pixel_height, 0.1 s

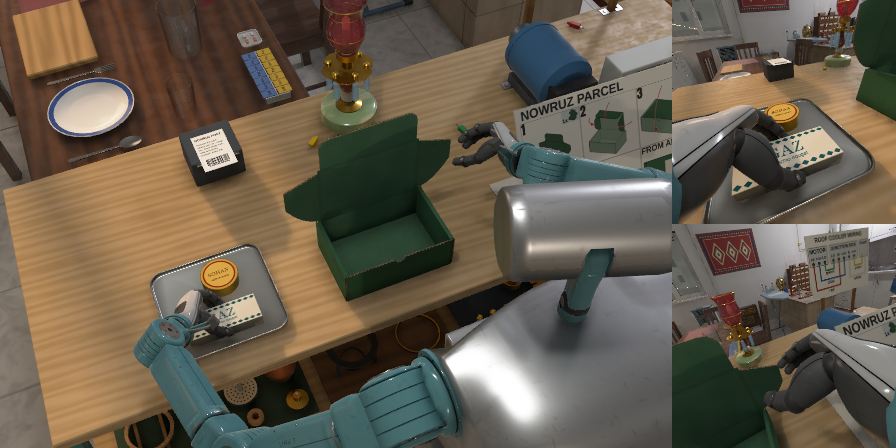R 203 1131 1083, -74 61 26, 33 0 94, 40, tips 15 19 124, 21 74 126, 4 74 125. L -274 1338 843, 53 82 22, 39 0 -92, 53, tips 15 -14 124, 21 -82 126, 4 -82 125. Base. Camera 1367, -3 78 63, 100 4 0

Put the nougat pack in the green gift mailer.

R462149236500500500499t500499501i500499500m500500500 L222317031500500500485t501481497i499514498m500508499
